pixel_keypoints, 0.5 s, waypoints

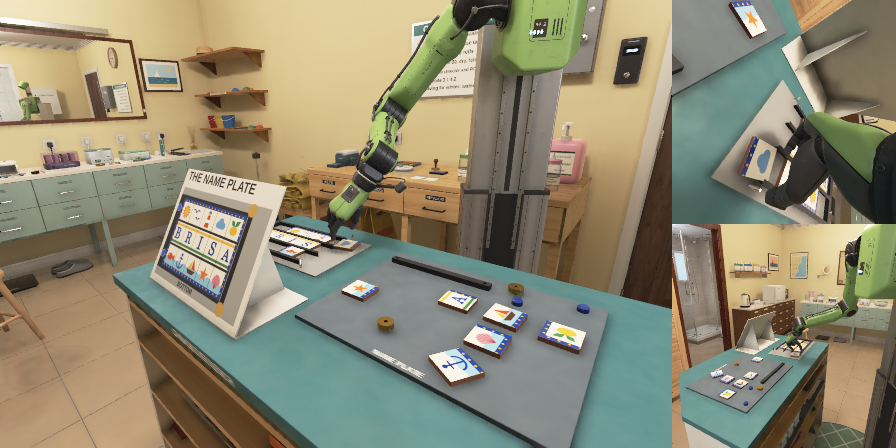R 16 21 946, -15 68 72, -73 42 -54, 37, tips 15 8 125, 14 76 125, 7 44 74, -10 40 66. Base. Camera 367, -3 -95 -32

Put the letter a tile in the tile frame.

R473446566465495544452506521t500499500i501510501m500500500r500501499 B500500501
